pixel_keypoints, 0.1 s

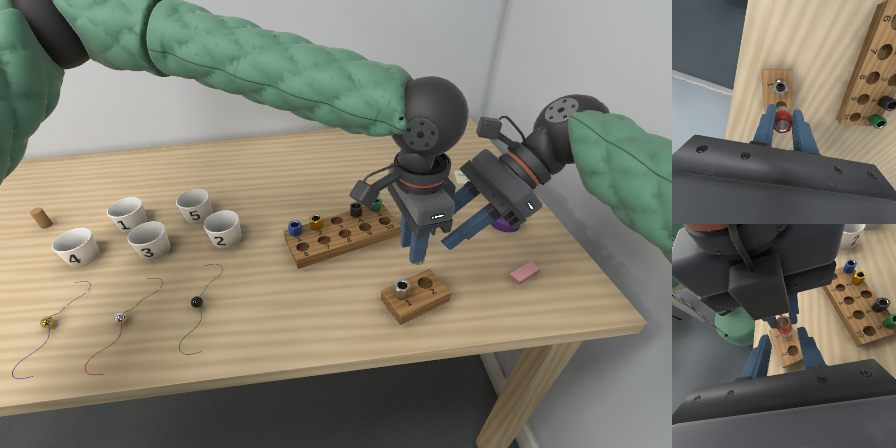R 161 9 553, -71 63 32, -24 -63 74, 38. L 115 34 561, 6 74 67, -24 -64 73, 23. Camera 524, -6 -75 -66

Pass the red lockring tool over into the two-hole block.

R672430504 L582435500572525485577539515
